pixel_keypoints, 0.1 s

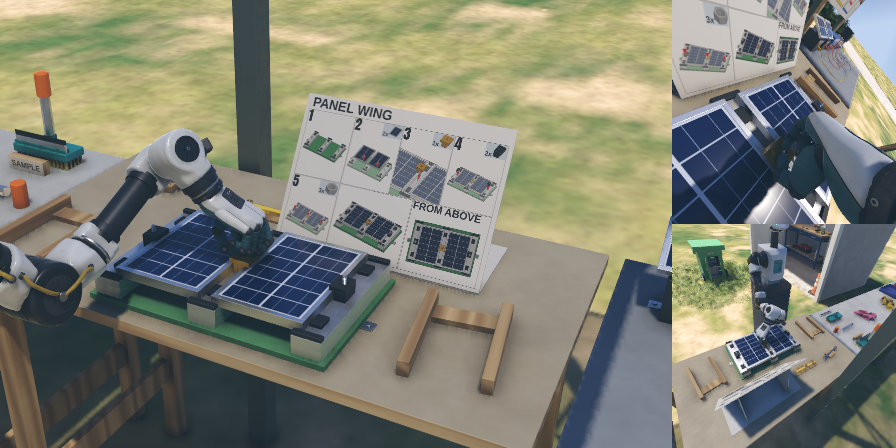R -160 59 1467, -3 89 46, 99 8 -9, 2, tips 17 35 105, 19 59 109, 6 45 63, -10 41 57, -21 40 52. Base. Camera 811, 2 -88 -47

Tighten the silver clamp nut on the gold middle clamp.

R406455501400547501415549499t500498500i499503500m500499501r500500501l501500500 B500500500
